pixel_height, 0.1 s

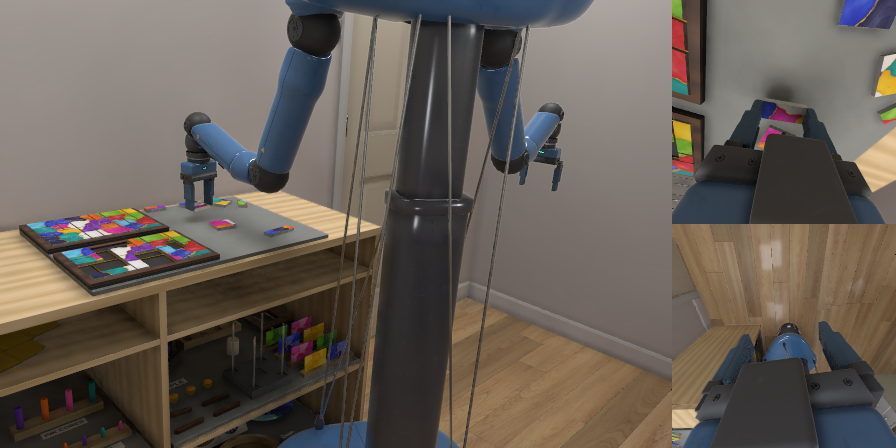R 682 401 1816, 0 100 0, 80 0 -60, 94. L -366 471 1604, 0 100 1, 57 -1 82, 59. Base. Camera 532, 2 30 95, 100 -6 0

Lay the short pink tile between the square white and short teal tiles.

R537183131 L186207062499532501494 B500500500
